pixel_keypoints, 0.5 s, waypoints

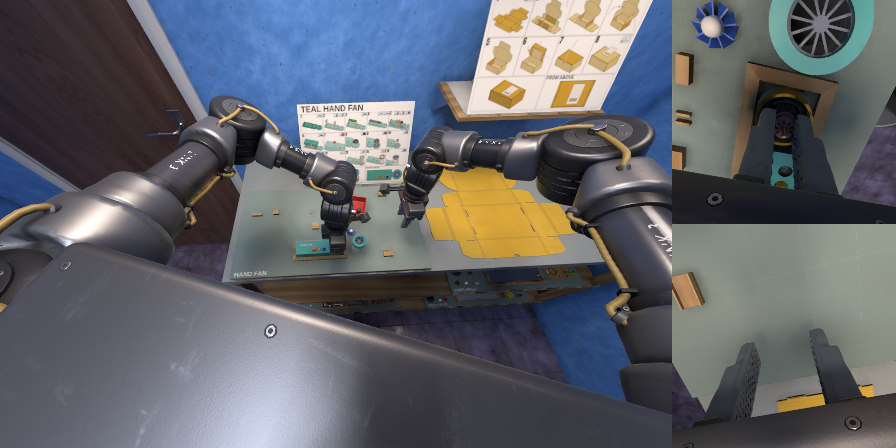R 221 -19 741, 0 52 86, -6 -85 52, 41. L 2 70 743, 0 52 86, 6 86 -51, 15. Base. Head 15 59. Camera 722, 0 -52 -86

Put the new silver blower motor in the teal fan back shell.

R576456500 L500503502500539498499521505 B500500500
